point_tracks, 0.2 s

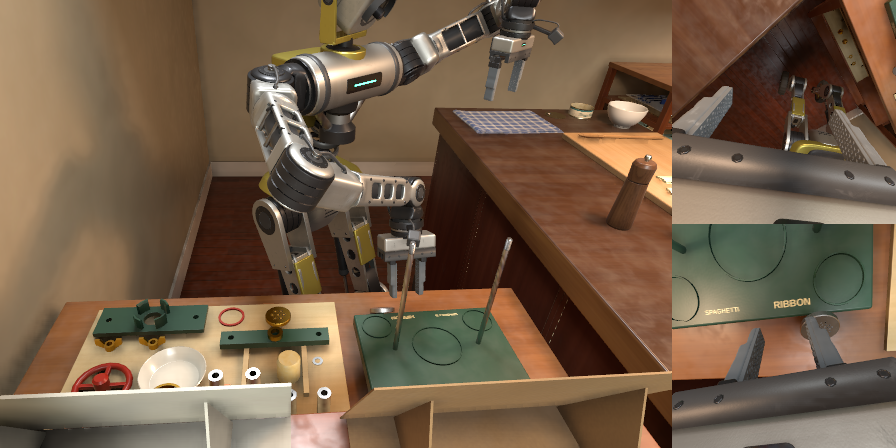R 148 139 966, 3 98 21, -97 8 -23, 48. L 390 -315 1078, -5 84 53, -69 36 -63, 110. Base. Camera 703, 5 -84 -54
0: (405.3, 233.5, 0.940)
1: (420.2, 286.9, 0.973)
2: (390.2, 290.6, 0.958)
10: (513.9, 35.3, 1.014)
11: (487.4, 94.4, 1.037)
12: (513.1, 84.8, 1.119)
base: (0.000, 0.000, 0.000)

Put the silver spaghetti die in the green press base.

0: (394.0, 232.5, 0.967)
1: (412.7, 287.1, 0.982)
2: (379.2, 290.1, 0.967)
10: (513.8, 35.2, 1.014)
11: (487.3, 94.3, 1.037)
12: (513.0, 84.7, 1.119)
